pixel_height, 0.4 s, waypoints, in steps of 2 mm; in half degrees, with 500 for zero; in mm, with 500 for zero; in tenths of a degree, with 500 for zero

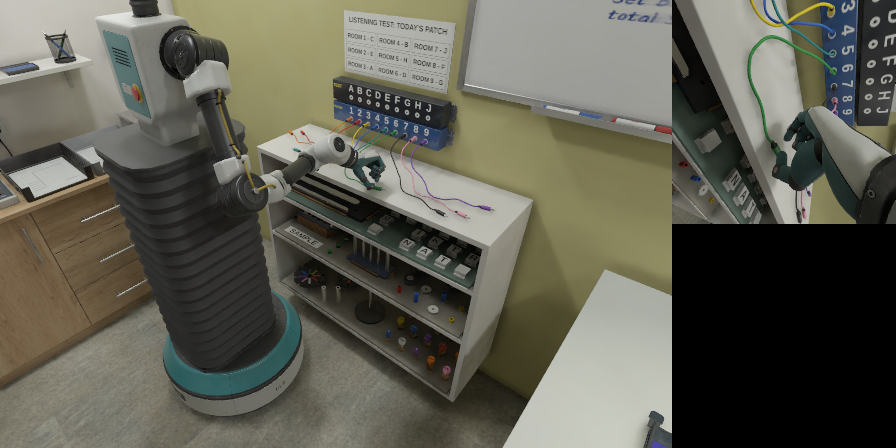R 111 673 1144, 55 81 -20, 42 -6 91, 8, tips 17 31 106, 18 64 108, 7 43 74, -10 40 66, -21 39 59. Base. Camera 1549, -2 58 81, 100 3 0

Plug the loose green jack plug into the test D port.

R377188431500506500501t499499499i500500501m500501499r500501500l500500500 B500500500
